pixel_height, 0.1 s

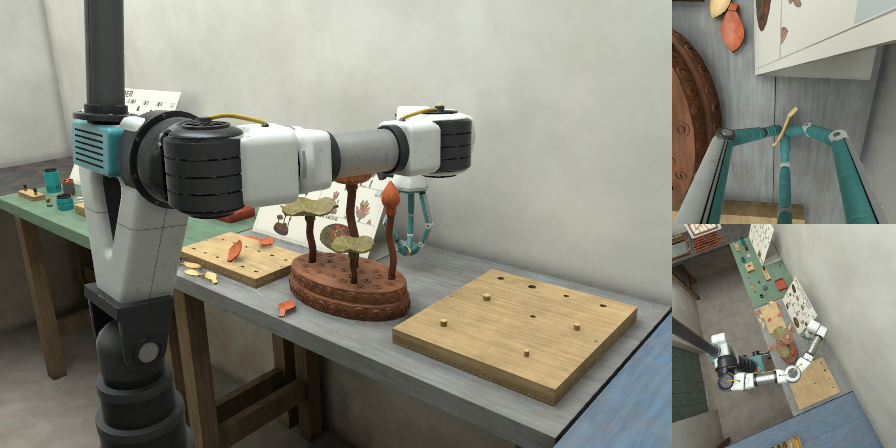R 148 499 1320, -3 100 -1, 94 3 33, 4, tips 0 -10 199, 6 5 198, -6 5 198. Base. Camera 543, -1 31 95, 100 4 0

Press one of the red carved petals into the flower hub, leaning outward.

R402237075502500497496t500508497i497492498m500496500
